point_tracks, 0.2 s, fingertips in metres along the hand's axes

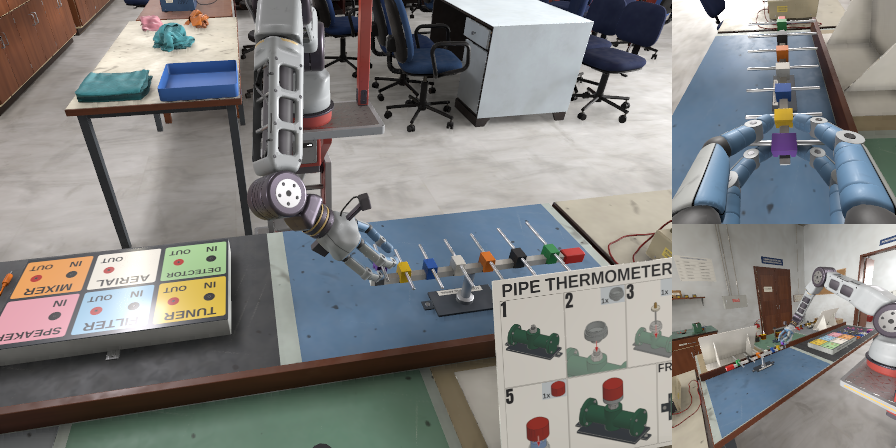R 88 68 898, 74 45 50, 18 59 -79, 20, tips 18 -18 147, 18 18 146, -18 20 147, -18 -20 147. Base. Camera 681, 0 -81 -59
0: (334.8, 230.8, 0.838)
1: (378.8, 252.1, 0.914)
2: (384.1, 265.7, 0.883)
3 thumb: (0.018, -0.018, 0.147)
4 index: (0.018, 0.018, 0.146)
5 middle: (-0.018, 0.020, 0.147)
6 ring: (-0.018, -0.020, 0.147)
base: (0.000, 0.000, 0.000)

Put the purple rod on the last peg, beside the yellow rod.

0: (332.9, 234.0, 0.841)
1: (377.9, 253.6, 0.916)
2: (383.4, 267.2, 0.885)
5 middle: (-0.018, 0.008, 0.143)
6 ring: (-0.018, -0.008, 0.143)
